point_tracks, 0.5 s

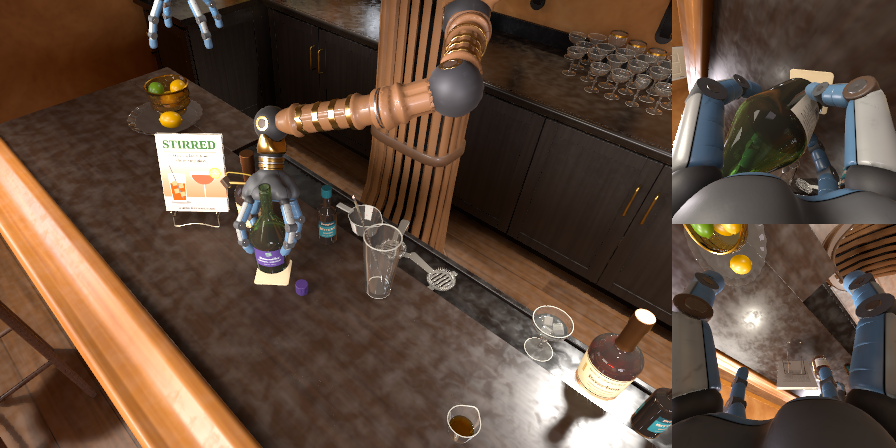R -436 -564 1391, 0 73 68, 70 49 -52, 195, tips 0 -110 179, 109 0 179, 0 109 179, -109 0 179. L -157 48 1140, -4 98 18, -64 -16 75, 89, tips 0 53 178, 54 -1 178, -3 -55 178, -55 0 178. Camera 908, 0 -73 -68
0: (177.3, -12.8, 1.309)
1: (167.6, 21.3, 1.447)
2: (207.0, 41.5, 1.334)
3: (0.000, -0.110, 0.179)
4: (0.109, 0.000, 0.179)
5: (0.000, 0.109, 0.179)
6: (-0.109, 0.000, 0.179)
10: (270.1, 193.2, 1.118)
11: (257.9, 238.6, 1.181)
12: (282.2, 247.3, 1.099)
13: (0.000, 0.053, 0.178)
14: (0.054, -0.001, 0.178)
15: (-0.003, -0.055, 0.178)
16: (-0.055, 0.000, 0.178)

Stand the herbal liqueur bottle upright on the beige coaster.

0: (177.4, -12.9, 1.309)
1: (167.7, 21.2, 1.447)
2: (207.1, 41.4, 1.334)
10: (270.9, 201.9, 1.138)
11: (260.4, 246.7, 1.195)
12: (281.0, 254.5, 1.124)
13: (0.000, 0.020, 0.165)
14: (0.009, 0.000, 0.158)
15: (0.000, -0.009, 0.158)
16: (-0.009, 0.000, 0.158)
